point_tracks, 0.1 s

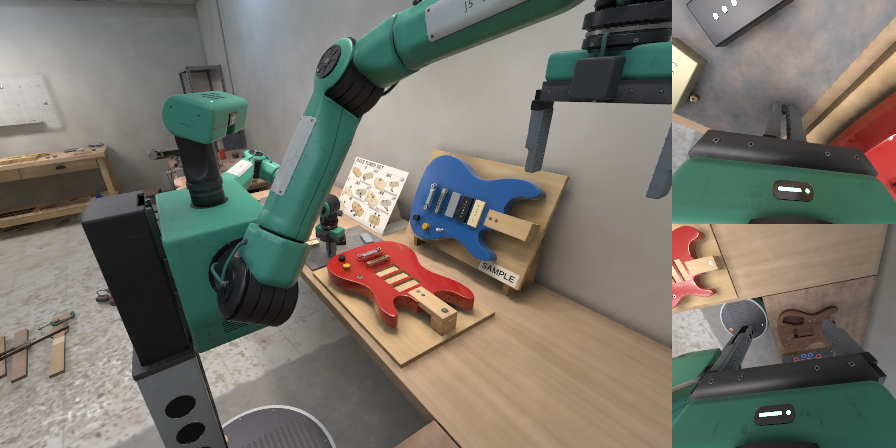R 277 -57 355, 6 91 41, 49 33 -81, 110. L -17 121 1285, 6 91 41, 80 20 -56, 8. Base. Camera 655, -6 -91 -41
0: (621.2, 46.5, 0.305)
1: (530.1, 160.2, 0.407)
2: (665.8, 184.8, 0.303)
10: (328.6, 226.1, 1.236)
11: (333.6, 254.4, 1.277)
12: (328.0, 252.6, 1.293)
base: (0.000, 0.000, 0.000)

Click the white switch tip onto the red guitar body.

0: (621.1, 46.5, 0.305)
1: (530.0, 160.1, 0.407)
2: (665.8, 184.7, 0.303)
10: (328.6, 225.2, 1.234)
11: (332.8, 253.3, 1.278)
12: (328.8, 252.0, 1.289)
